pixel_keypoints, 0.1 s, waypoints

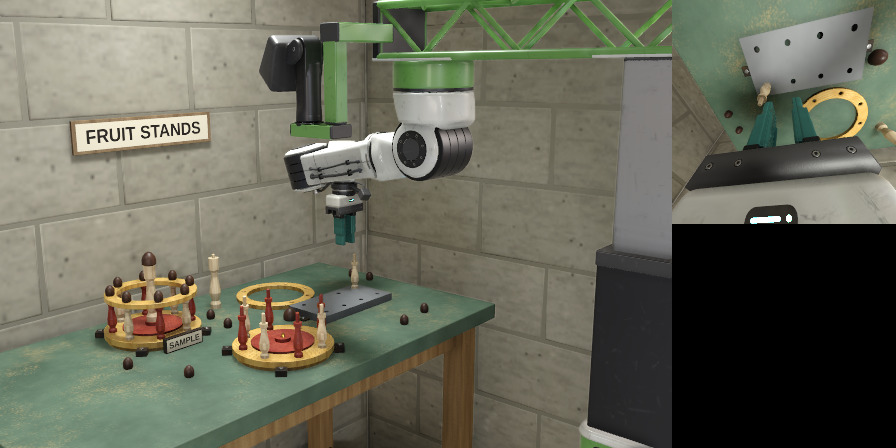R 24 40 1993, 2 98 20, -69 16 -71, 25. Base. Camera 625, -1 -98 -21

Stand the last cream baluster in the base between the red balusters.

R515458516521521516510525516 B500501500
